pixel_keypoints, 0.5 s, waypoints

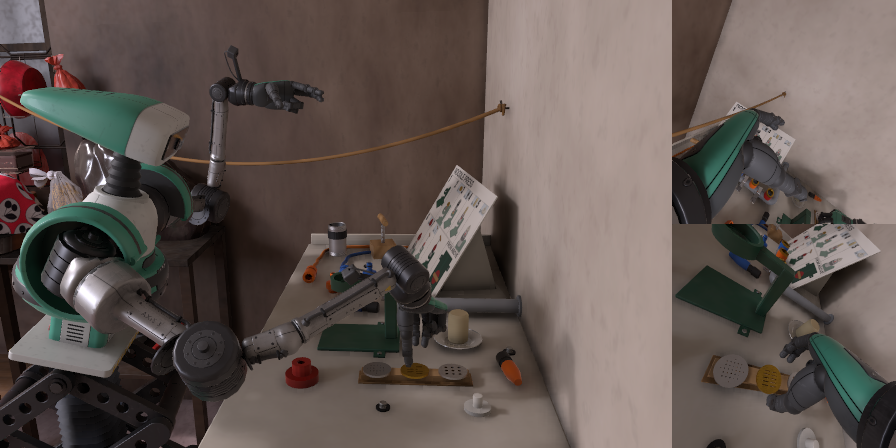R 145 230 1118, 4 96 27, 38 -27 88, 62, tips 15 8 125, 23 85 126, 6 85 125, -10 40 66, -21 39 60. L -88 -302 1481, 61 45 -65, -79 31 -53, 96, tips 15 12 123, 23 -106 124, 6 -106 125, -10 -40 66, -21 -39 60. Base. Camera 1368, -3 -96 -27

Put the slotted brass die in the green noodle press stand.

R576615507571719510582689505t500503500i500499500m500498500r500500499l500500499 L437292500t500500500i499500500m500500500r500500500l500500500 B500500500
